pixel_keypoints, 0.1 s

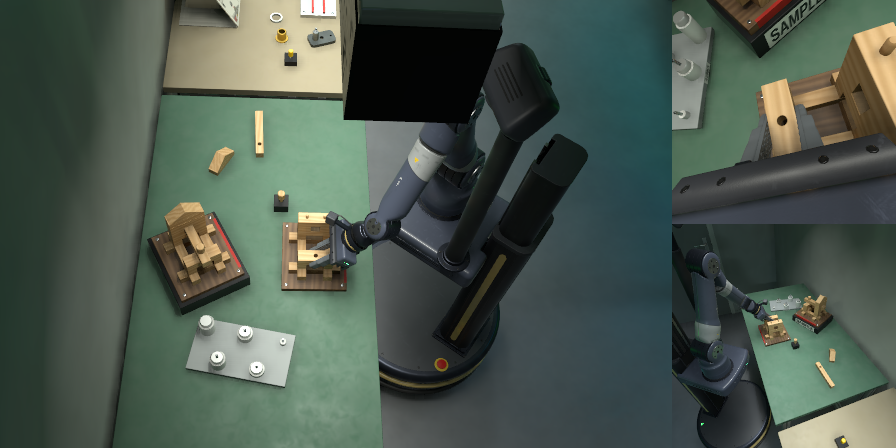R -53 85 1729, -73 37 58, -3 -86 51, 29. Base. Camera 1620, 8 -51 -86

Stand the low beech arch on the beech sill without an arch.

R513525503478560505478540502 B500500500
